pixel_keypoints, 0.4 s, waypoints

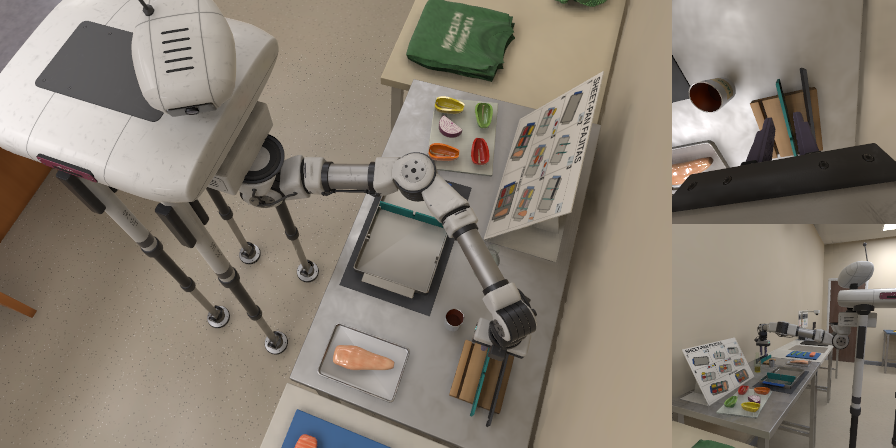R 364 289 1252, 7 44 89, 93 30 -22, 27. Base. Camera 1361, -8 -44 -90

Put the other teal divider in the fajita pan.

R661673534642687531661696531 B500500500
